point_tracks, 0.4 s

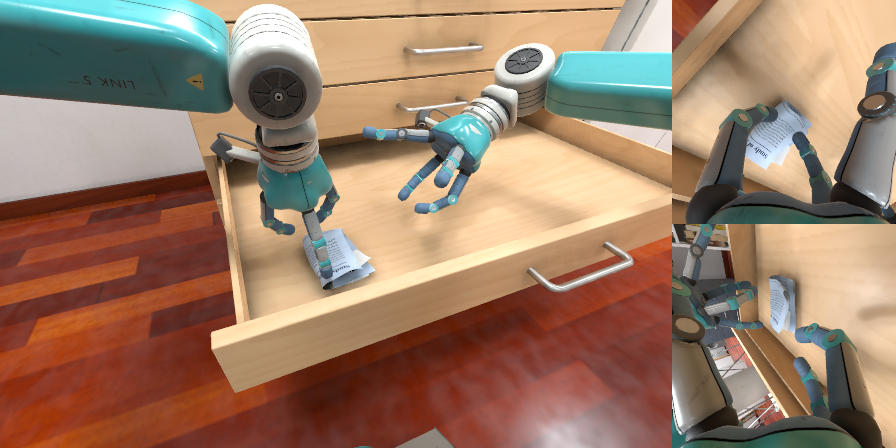R 105 -44 419, -71 70 7, 71 70 5, 114, tips 0 -102 102, 24 0 123, 0 25 123, -101 0 104. L -47 -2 408, 1 56 83, -42 -75 51, 126, tips 0 96 109, 18 0 124, 0 -83 118, -23 0 123. Camera 606, 0 -77 -64
0: (470.8, 130.7, 0.410)
1: (375.5, 158.3, 0.416)
2: (440.9, 225.1, 0.422)
3: (0.000, -0.102, 0.102)
4: (0.024, 0.000, 0.123)
5: (0.000, 0.025, 0.123)
6: (-0.101, 0.000, 0.104)
10: (289.8, 157.0, 0.308)
11: (283.8, 185.3, 0.445)
12: (322.4, 264.8, 0.371)
13: (0.000, 0.096, 0.109)
14: (0.018, 0.000, 0.124)
15: (0.000, -0.083, 0.118)
16: (-0.023, 0.000, 0.123)

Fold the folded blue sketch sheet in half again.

0: (470.8, 130.7, 0.410)
1: (375.4, 158.3, 0.416)
2: (440.9, 225.1, 0.422)
3: (0.000, -0.103, 0.102)
4: (0.025, 0.000, 0.123)
6: (-0.101, 0.000, 0.103)
10: (290.6, 162.8, 0.305)
11: (281.1, 178.4, 0.441)
12: (318.5, 263.7, 0.381)
13: (0.000, 0.095, 0.109)
16: (-0.022, 0.000, 0.123)
